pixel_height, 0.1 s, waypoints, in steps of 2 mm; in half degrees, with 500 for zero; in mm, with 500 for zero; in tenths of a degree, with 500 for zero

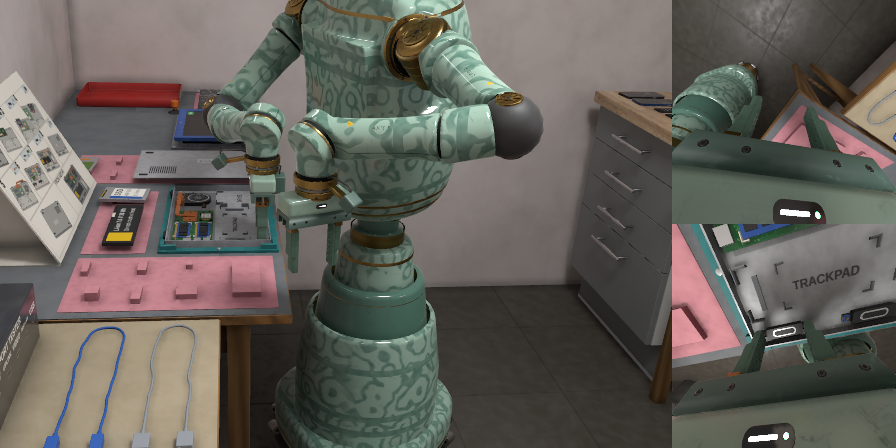R -120 618 1387, 0 100 0, -13 0 99, 54. L -12 551 1111, 0 100 1, -88 0 -47, 60. Base. Camera 1446, 2 40 92, 100 -5 0

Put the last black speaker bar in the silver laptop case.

R260221420500501501500 L312260447500501500500 B500500500
